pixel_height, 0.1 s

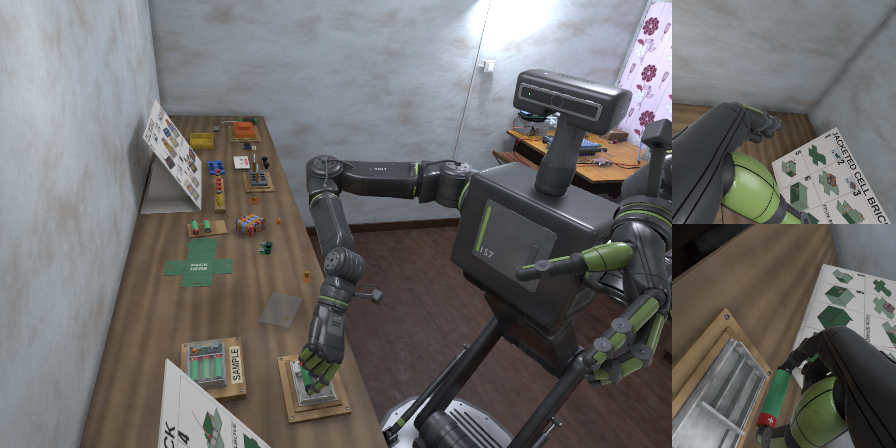R 4 689 588, -49 86 -12, 25 0 -97, 41, tips 15 8 124, 15 83 126, 6 45 63, -10 43 56, -22 42 51. L 249 281 334, -87 48 -14, -21 -10 97, 96, tips 15 12 123, 21 -106 124, 4 -106 125, -13 -107 122, -28 -104 102. Base. Camera 755, 4 51 86, 100 -8 0

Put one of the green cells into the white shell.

R308373066500499500485t501516499i501484499m500500501r500500500l500500500 L557312475500500500500 B500500500
